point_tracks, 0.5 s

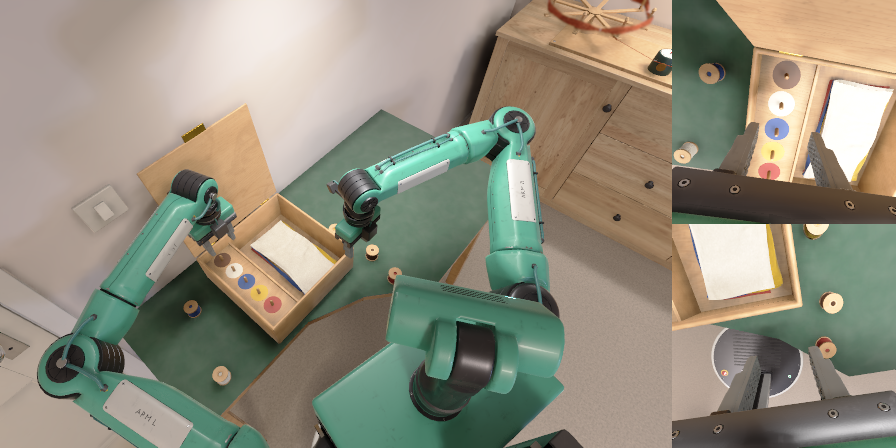R 53 52 963, 2 58 82, 66 -62 42, 52. L -289 48 970, 2 57 82, 66 -62 42, 53. Base. Camera 1019, -2 -58 -82
0: (357.3, 215.6, 0.865)
1: (346.8, 253.4, 0.948)
2: (365.2, 234.9, 0.978)
10: (206.3, 213.7, 0.872)
11: (231.4, 232.7, 0.985)
12: (208.7, 251.3, 0.955)
base: (0.000, 0.000, 0.000)

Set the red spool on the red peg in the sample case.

0: (382.4, 223.1, 0.891)
1: (369.4, 260.2, 0.972)
2: (388.1, 240.5, 1.005)
10: (184.3, 241.5, 0.869)
11: (212.5, 256.9, 0.984)
12: (188.1, 277.2, 0.952)
